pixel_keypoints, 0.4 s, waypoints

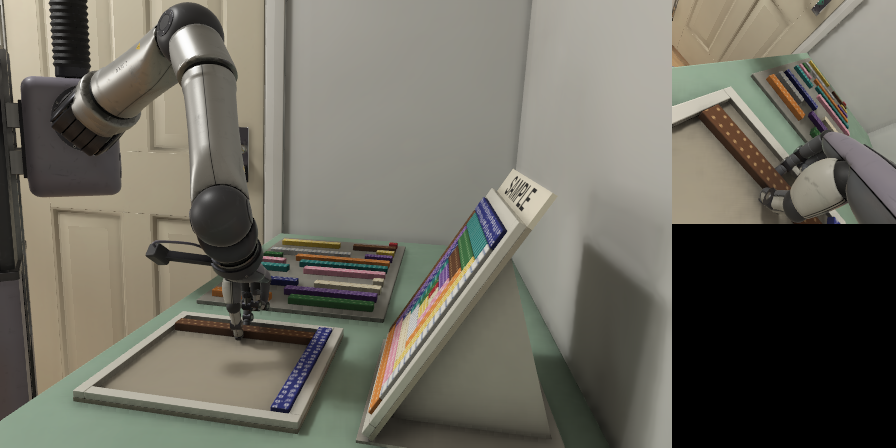R -129 143 733, -3 98 20, 21 -19 96, 9, tips 13 24 105, 13 53 106, 6 38 53, -8 36 47. Base. Camera 302, 3 -98 -19

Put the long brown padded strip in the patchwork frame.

R402529474403656499413635508t500493500i500509500m500498503r500498504 B500500501
